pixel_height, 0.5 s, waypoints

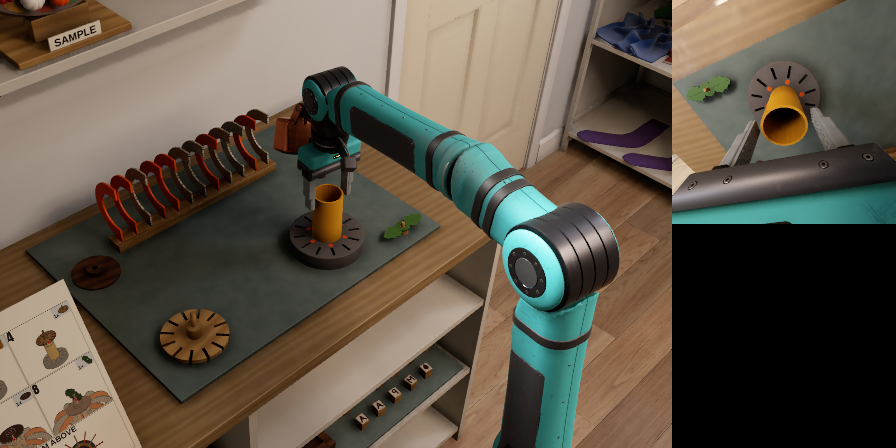R 17 1042 1288, 0 100 0, -81 0 -59, 72. Base. Camera 1176, 2 65 76, 100 -3 0

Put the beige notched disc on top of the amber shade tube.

R310194165500500500500 B500500500
